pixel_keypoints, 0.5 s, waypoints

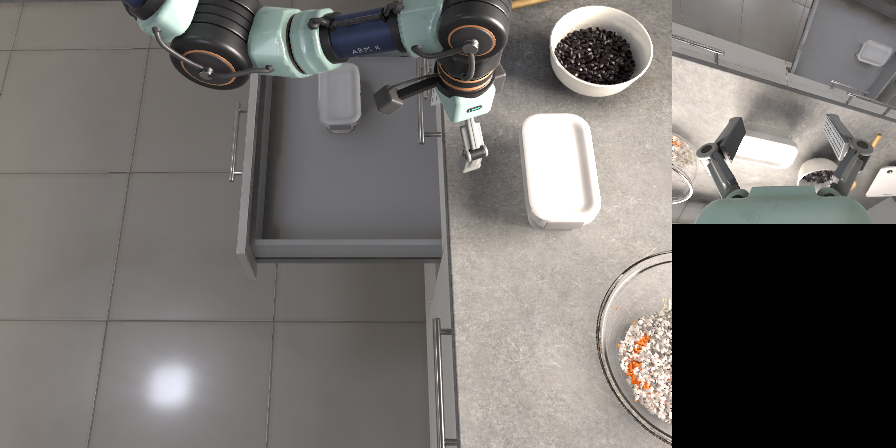R 152 -118 944, 5 41 91, -32 -86 40, 96. Camera 1414, -5 -41 -91

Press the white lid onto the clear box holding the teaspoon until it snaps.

R660302514669405522656350499
